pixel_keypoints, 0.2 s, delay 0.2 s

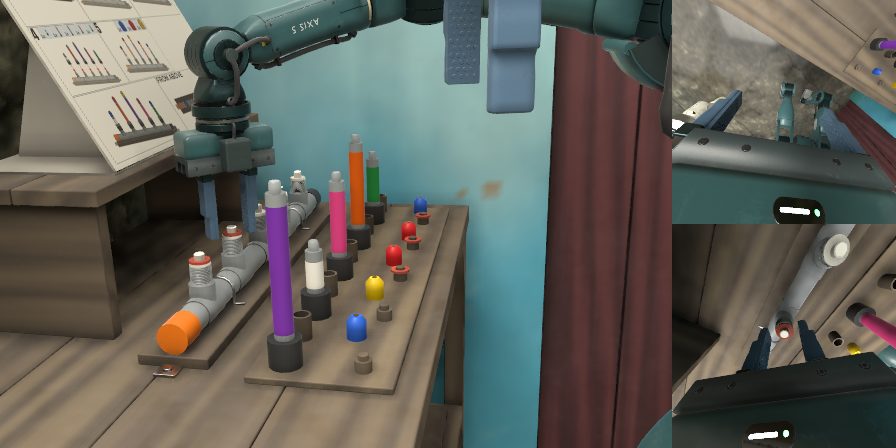R -130 2 927, 4 96 29, 87 -18 47, 38. L 79 -81 401, 4 96 29, -2 -29 96, 110. Base. Camera 365, -4 -96 -29

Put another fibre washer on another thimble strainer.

R387347496 B500500500
